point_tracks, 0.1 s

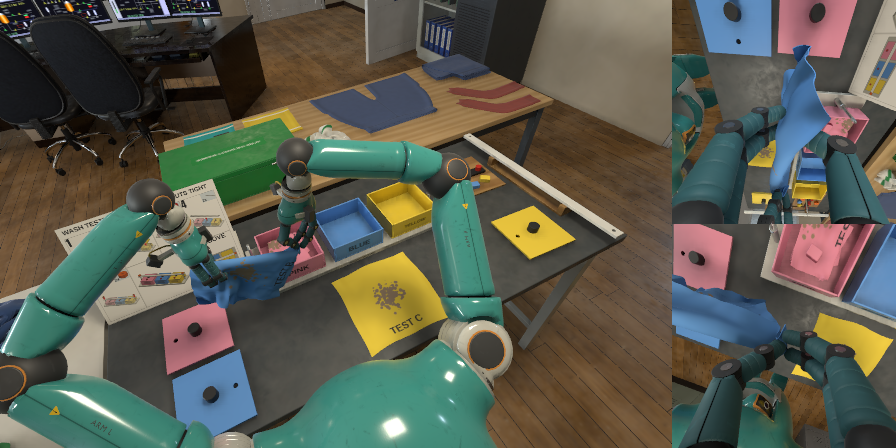R -90 43 790, -7 70 71, 68 -49 55, 0, tips 0 -7 144, 12 6 145, -12 7 146. L -260 111 743, 22 65 73, -43 -61 67, 0, tips 0 7 144, 12 -6 146, -12 -5 146. Base. Camera 850, -9 -70 -71
0: (295.8, 203.0, 0.705)
1: (293.2, 243.6, 0.785)
2: (299.6, 239.2, 0.796)
3: (0.000, -0.007, 0.144)
4: (0.012, 0.006, 0.145)
5: (-0.012, 0.007, 0.146)
10: (186.9, 240.3, 0.656)
11: (215.5, 270.5, 0.750)
12: (217.3, 276.9, 0.737)
13: (0.000, 0.007, 0.144)
14: (0.012, -0.006, 0.146)
15: (-0.012, -0.005, 0.146)
base: (0.000, 0.000, 0.000)

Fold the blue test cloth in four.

0: (296.7, 203.9, 0.699)
1: (293.8, 244.5, 0.779)
2: (300.3, 240.0, 0.790)
3: (0.000, 0.000, 0.141)
4: (0.012, 0.002, 0.143)
5: (-0.012, 0.001, 0.143)
10: (186.8, 241.6, 0.649)
11: (215.5, 271.6, 0.744)
12: (217.4, 278.2, 0.731)
13: (0.000, 0.001, 0.141)
14: (0.012, 0.000, 0.143)
15: (-0.012, 0.000, 0.143)
base: (-0.036, 0.000, 0.000)
